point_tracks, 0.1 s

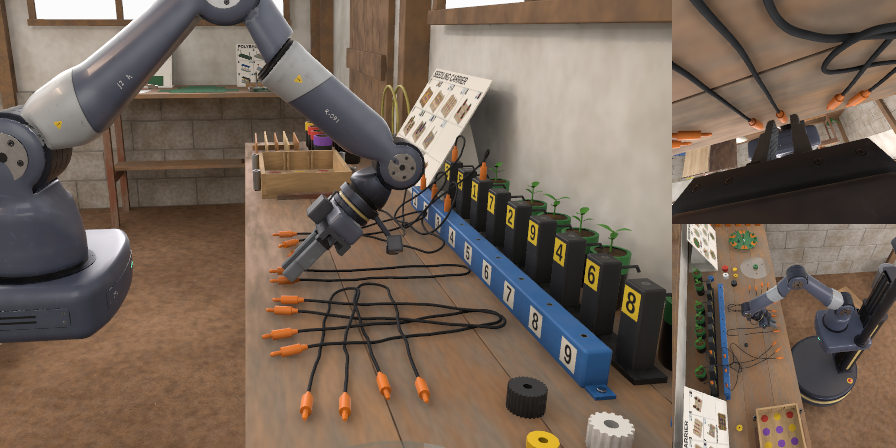R -66 67 957, -70 70 12, 12 29 -95, 21. Base. Camera 373, 0 -96 -30
0: (346.9, 211.5, 0.942)
1: (290.3, 262.8, 0.976)
2: (291.9, 272.4, 0.937)
base: (0.000, 0.000, 0.000)

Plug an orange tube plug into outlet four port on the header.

0: (346.8, 216.3, 0.944)
1: (290.3, 267.3, 0.978)
2: (291.9, 277.1, 0.940)
